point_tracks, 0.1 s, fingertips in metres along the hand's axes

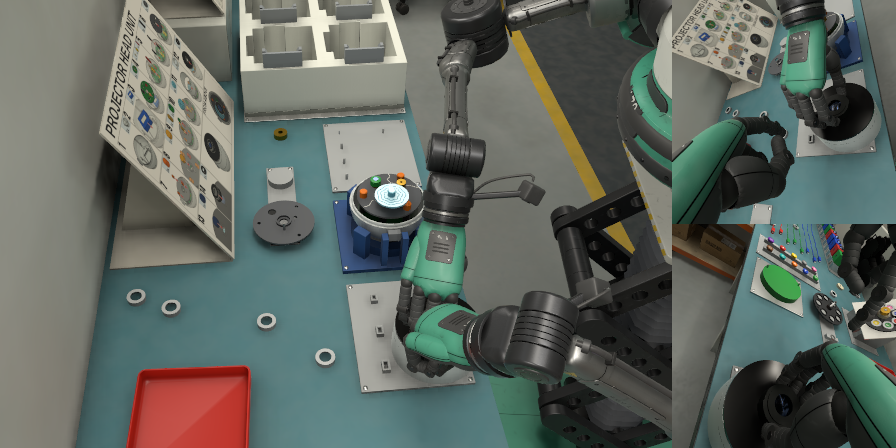R 142 126 1010, 0 72 70, -24 68 -70, 39, tips 17 22 124, 22 76 125, 4 76 125, -13 69 121, -27 72 109. L 128 170 851, -1 71 70, 58 58 -58, 0, tips 33 -78 94, 29 -110 121, 5 -40 64, -10 -37 59, -22 -37 54. Base. Camera 1672, 0 -71 -71
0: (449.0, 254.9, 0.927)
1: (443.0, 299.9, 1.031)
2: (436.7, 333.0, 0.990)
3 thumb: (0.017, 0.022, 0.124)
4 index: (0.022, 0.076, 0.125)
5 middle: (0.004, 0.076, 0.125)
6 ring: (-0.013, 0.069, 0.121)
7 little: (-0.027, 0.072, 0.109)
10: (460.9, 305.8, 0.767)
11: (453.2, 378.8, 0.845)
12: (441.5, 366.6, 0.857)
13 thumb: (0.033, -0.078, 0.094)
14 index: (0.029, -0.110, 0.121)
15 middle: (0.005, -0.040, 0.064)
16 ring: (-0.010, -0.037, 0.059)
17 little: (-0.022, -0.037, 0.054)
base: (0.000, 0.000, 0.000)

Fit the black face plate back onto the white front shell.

0: (447.5, 264.9, 0.939)
1: (441.2, 311.7, 1.039)
2: (436.6, 336.4, 1.009)
3 thumb: (0.019, 0.054, 0.114)
4 index: (0.020, 0.054, 0.120)
5 middle: (0.004, 0.066, 0.123)
10: (460.0, 306.9, 0.767)
11: (452.5, 379.7, 0.845)
12: (440.9, 367.5, 0.857)
13 thumb: (0.032, -0.078, 0.094)
15 middle: (0.006, -0.040, 0.065)
16 ring: (-0.010, -0.038, 0.058)
